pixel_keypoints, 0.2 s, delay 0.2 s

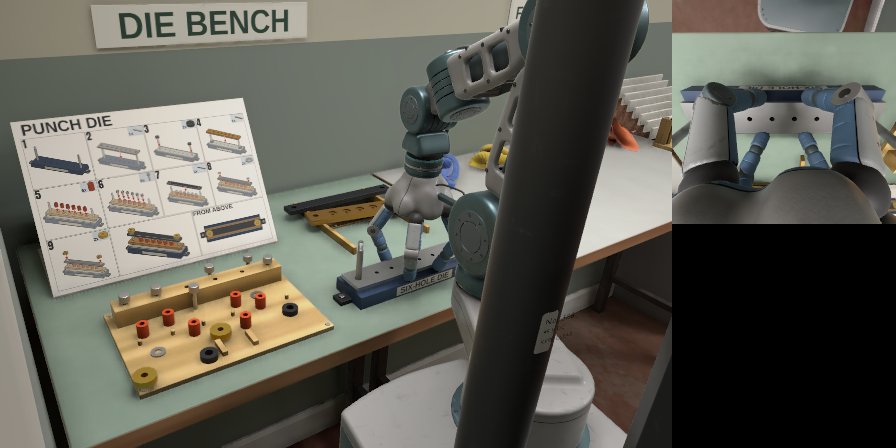R 132 59 961, -4 89 44, -98 -13 17, 69, tips 0 -44 157, 44 0 157, 0 44 157, -44 0 157. Base. Camera 514, 4 -89 -44

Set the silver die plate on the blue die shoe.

R582454500627560492525539508t500453502i575500485m500546501r426500485 B500500500
